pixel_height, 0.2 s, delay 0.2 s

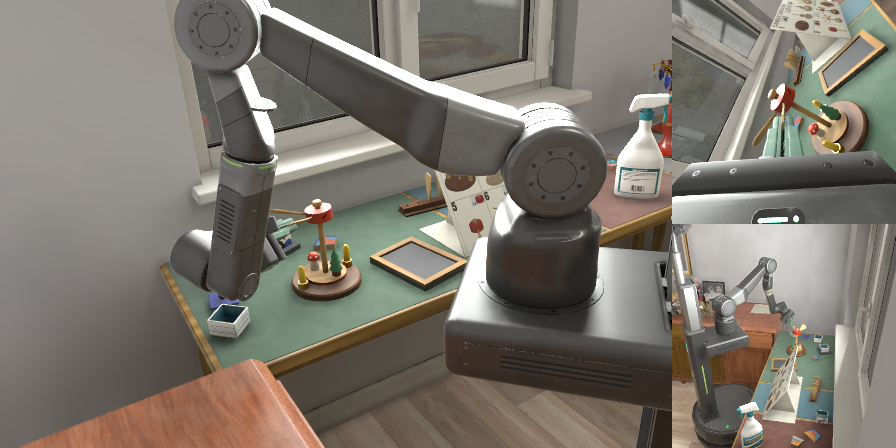R -132 471 988, 52 20 83, 45 76 -47, 2. Base. Camera 645, -4 43 90, 100 9 0

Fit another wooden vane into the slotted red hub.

R289225173500500500498 B500500500
